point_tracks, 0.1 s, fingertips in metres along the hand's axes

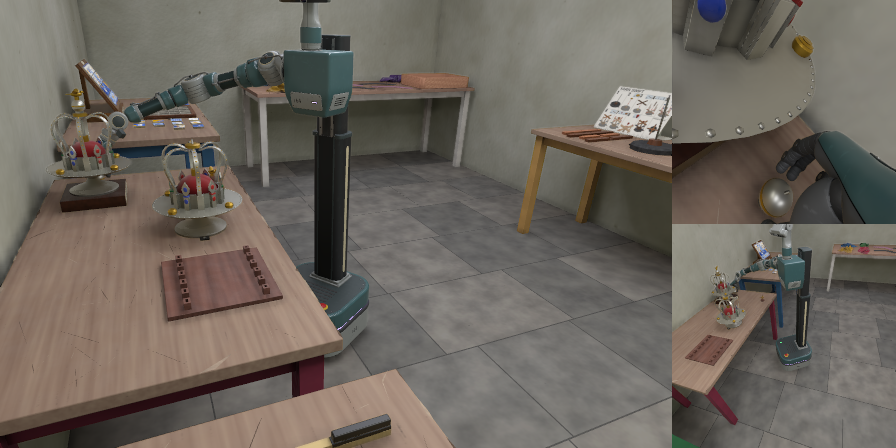R -910 -186 1721, -3 91 41, -79 23 -56, 49, tips 15 15 124, 23 79 125, 6 79 125, -10 40 66, -22 39 60. Base. Camera 1308, 3 -92 -40
0: (91.7, 143.9, 1.671)
1: (107.4, 173.1, 1.740)
2: (87.7, 176.1, 1.701)
3 thumb: (0.015, 0.015, 0.124)
4 index: (0.023, 0.079, 0.125)
5 middle: (0.006, 0.079, 0.125)
6 ring: (-0.010, 0.040, 0.066)
7 little: (-0.022, 0.039, 0.060)
base: (0.000, 0.000, 0.000)

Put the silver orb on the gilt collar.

0: (91.8, 145.0, 1.672)
1: (107.5, 174.2, 1.741)
2: (87.8, 177.2, 1.702)
6 ring: (-0.010, 0.039, 0.066)
7 little: (-0.021, 0.039, 0.060)
